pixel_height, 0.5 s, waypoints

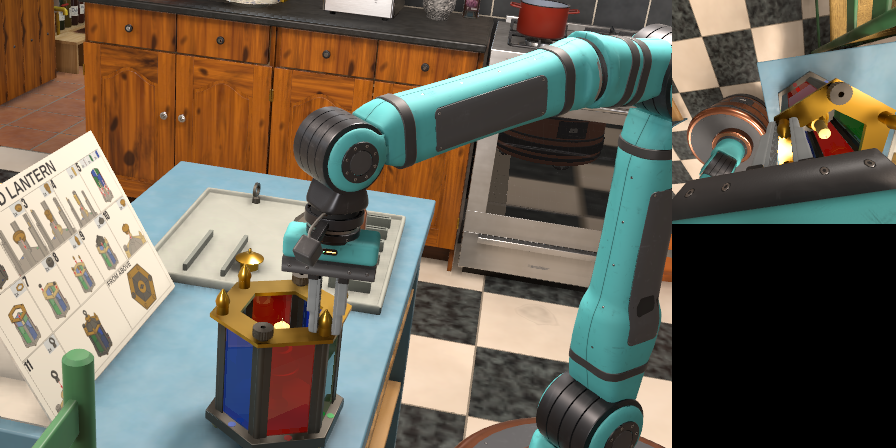R 33 540 950, 1 100 0, -99 1 12, 17. Camera 731, 3 39 92, 100 -8 0

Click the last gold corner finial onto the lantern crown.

R324327181499500500483
